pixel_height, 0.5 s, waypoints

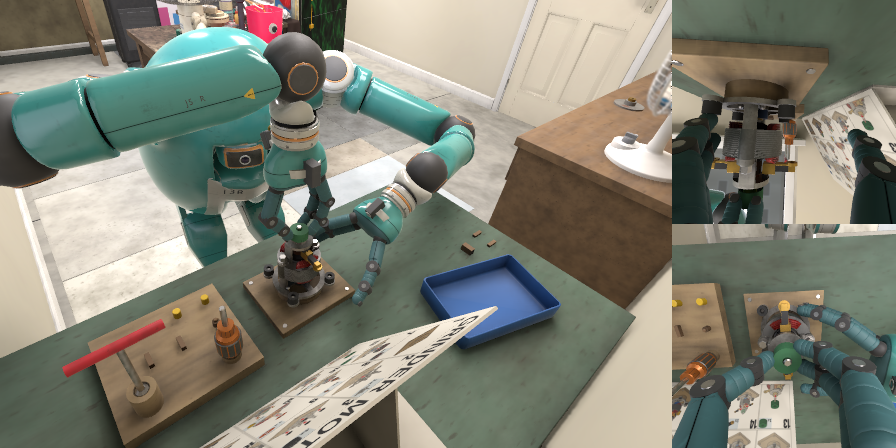R -34 377 430, 1 100 0, 77 -1 63, 18, tips 0 -17 144, 12 17 146, -12 20 146. L 20 456 427, -68 47 -56, 63 0 -77, 126, tips 0 75 145, 12 -74 146, -12 -74 147. Base. Camera 526, 4 65 76, 100 -7 0

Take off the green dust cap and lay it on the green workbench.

R296223158500500500485t500524488i500479492m500479492 L329267068499500499500i500500500 B500500500
